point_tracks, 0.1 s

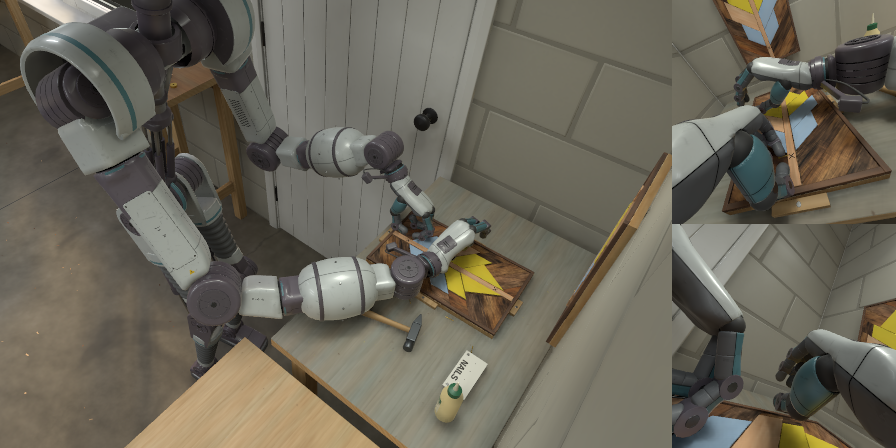R 362 34 1305, 65 2 76, 54 -71 -45, 20, tips 22 38 153, 34 78 155, 9 78 154. L 205 33 1376, -6 82 57, -88 -31 36, 4, tips 24 -41 133, 27 -76 135, 8 -54 93. Base. Camera 1897, 3 -69 -73
0: (451.1, 236.1, 1.213)
1: (467.5, 241.2, 1.313)
2: (477.6, 230.7, 1.296)
3: (0.022, 0.038, 0.153)
4: (0.034, 0.078, 0.155)
5: (0.009, 0.078, 0.154)
10: (415.4, 198.2, 1.308)
11: (404.9, 233.5, 1.380)
12: (412.8, 236.3, 1.372)
13: (0.024, -0.041, 0.133)
14: (0.027, -0.076, 0.135)
15: (0.008, -0.054, 0.093)
base: (0.000, 0.000, 0.000)

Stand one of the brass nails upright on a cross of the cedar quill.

0: (451.0, 236.1, 1.213)
1: (467.5, 241.2, 1.313)
2: (477.6, 230.7, 1.296)
10: (414.3, 197.7, 1.310)
11: (403.9, 233.0, 1.383)
12: (411.8, 235.8, 1.374)
13: (0.024, -0.040, 0.133)
